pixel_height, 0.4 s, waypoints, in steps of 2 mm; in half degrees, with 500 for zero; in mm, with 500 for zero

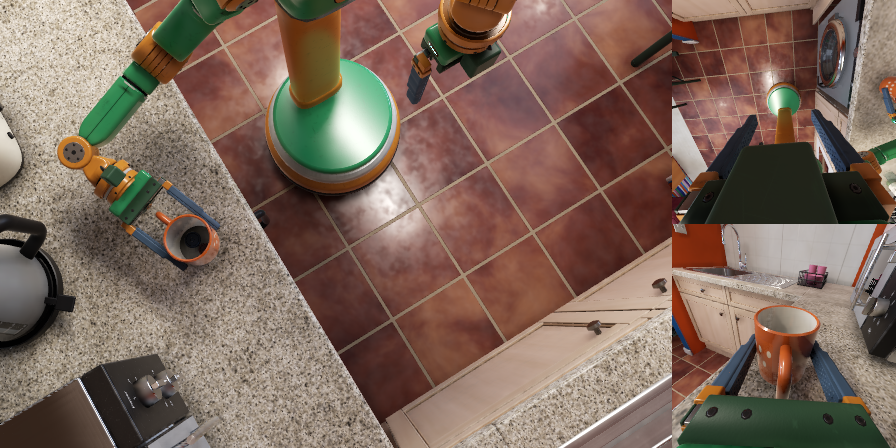R -221 1000 118, 78 21 -59, -61 -1 -80, 70. L 136 741 296, 0 100 0, -85 0 -52, 80. Camera 1972, 0 99 15, 100 0 0

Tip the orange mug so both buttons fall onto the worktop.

R196241487500500500490 L445074616500500500500
